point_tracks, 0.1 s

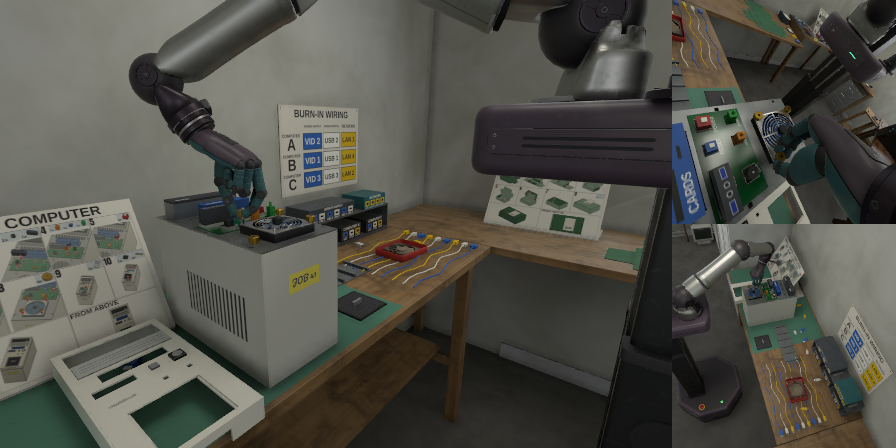R -162 -26 625, 0 97 26, 100 1 -6, 7, tips 15 34 124, 23 57 125, 6 57 125, -10 43 56, -22 42 51. Base. Camera 422, 0 -97 -26
0: (235.3, 136.1, 0.594)
1: (232.7, 207.9, 0.626)
2: (248.4, 208.0, 0.624)
3: (0.015, 0.034, 0.124)
4: (0.023, 0.057, 0.125)
5: (0.006, 0.057, 0.125)
6: (-0.010, 0.043, 0.056)
7: (-0.022, 0.042, 0.051)
base: (0.000, 0.000, 0.000)

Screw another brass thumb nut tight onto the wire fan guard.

0: (235.7, 138.8, 0.595)
1: (235.2, 210.3, 0.627)
2: (246.6, 210.4, 0.626)
3: (0.017, 0.047, 0.120)
4: (0.022, 0.049, 0.122)
5: (0.006, 0.052, 0.123)
7: (-0.021, 0.041, 0.052)
